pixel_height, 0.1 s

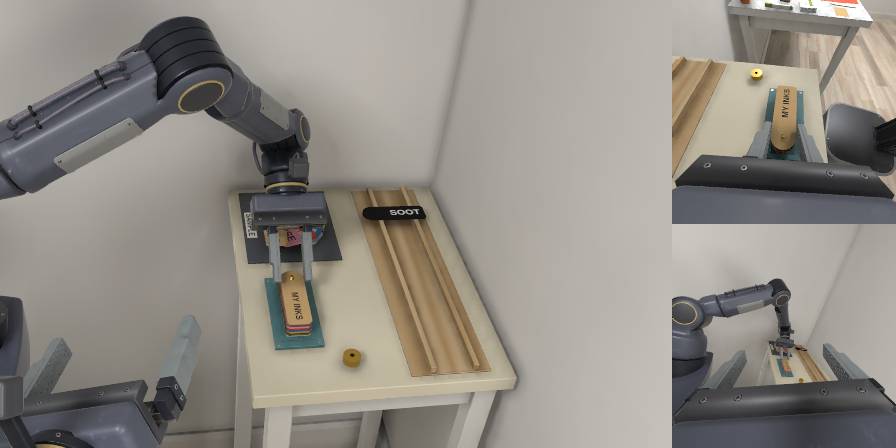R -127 482 446, 11 7 99, 92 -38 -7, 110. L 13 782 891, 14 66 -74, -98 1 -19, 35. Base. Camera 825, 6 61 79, 99 -10 0

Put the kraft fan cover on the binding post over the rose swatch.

R121344343500500500500 L291276038500500500492
